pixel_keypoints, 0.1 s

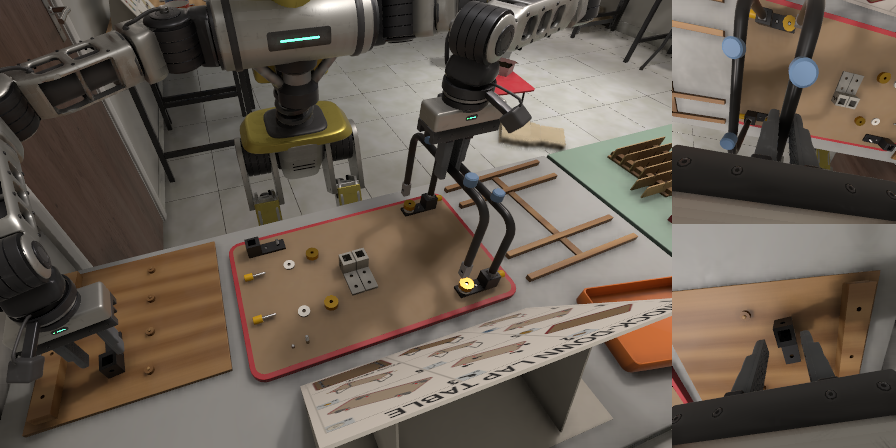R -355 192 551, 2 69 72, -90 33 -30, 38. L 182 -90 601, 2 69 72, -95 24 -21, 13. Base. Camera 591, -2 -69 -72

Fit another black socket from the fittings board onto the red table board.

R227637528 L626314499603418502615415497
